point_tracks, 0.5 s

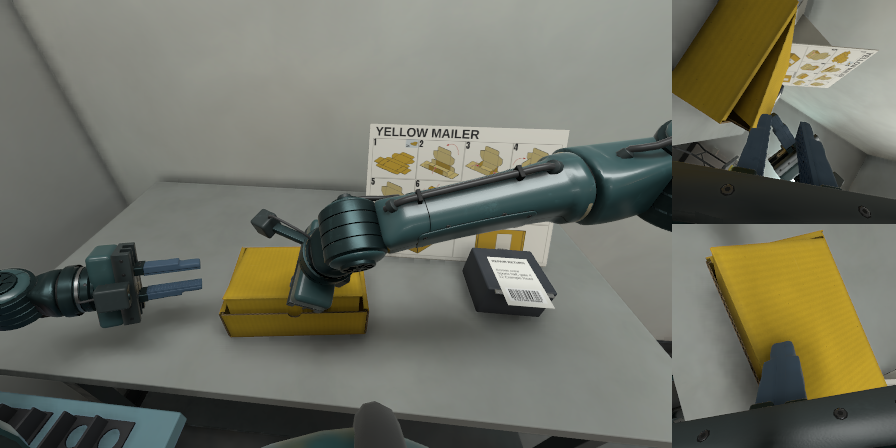R -62 94 452, -37 40 84, 17 -86 49, 0. L -228 81 442, 90 -7 42, 7 -95 -31, 25. Base. Head 7 39. Camera 479, 0 -78 -63
0: (321.6, 259.2, 0.351)
1: (295.6, 286.6, 0.447)
2: (298.5, 274.8, 0.457)
10: (96.8, 286.5, 0.391)
11: (190.7, 260.9, 0.435)
12: (193.3, 286.2, 0.449)
base: (0.000, 0.000, 0.000)
head: (0.123, 0.681)

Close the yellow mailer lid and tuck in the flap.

0: (322.2, 277.0, 0.369)
1: (297.1, 299.9, 0.464)
2: (299.9, 288.3, 0.474)
10: (96.2, 286.3, 0.391)
11: (190.2, 260.7, 0.435)
12: (192.8, 286.1, 0.449)
